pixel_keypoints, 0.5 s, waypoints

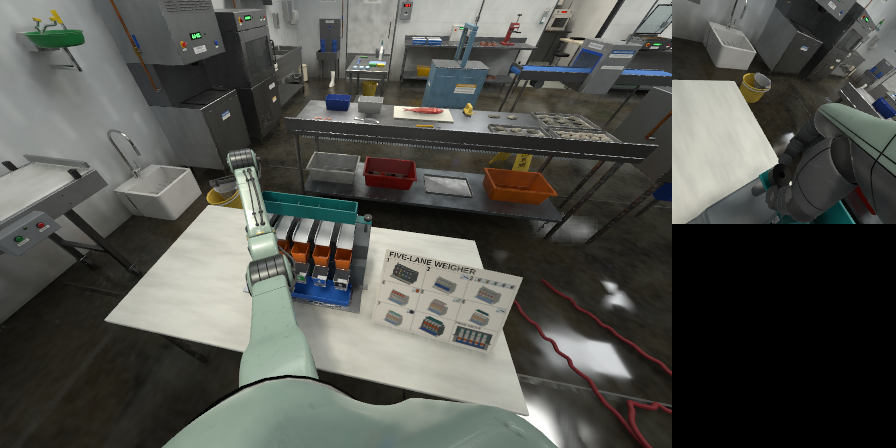R -330 -91 888, -1 70 71, -36 -66 65, 17, tips 20 31 148, 21 81 150, 8 53 84, -13 50 75. Base. Head -33 45. Camera 881, 0 -71 -71

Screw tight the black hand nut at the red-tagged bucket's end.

R407424500416466506415462493t485514499i515486498m500500500r500500499 B500500500 E499500
